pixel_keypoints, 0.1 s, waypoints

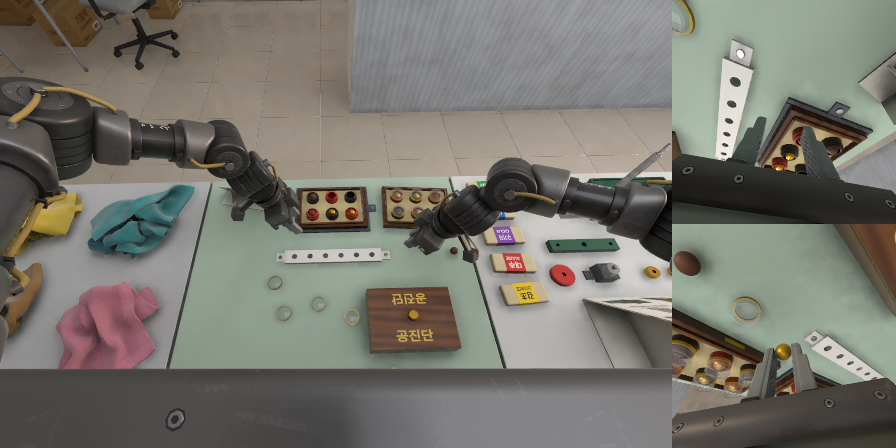R 189 38 756, -30 30 90, -59 69 -43, 19. L -104 -8 784, 34 43 84, -20 -83 52, 44. Base. Head 0 58. Camera 722, 0 -53 -85

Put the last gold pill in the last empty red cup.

R574475537551490530545503536 L419501442445514452448553444 B501500500 E499500
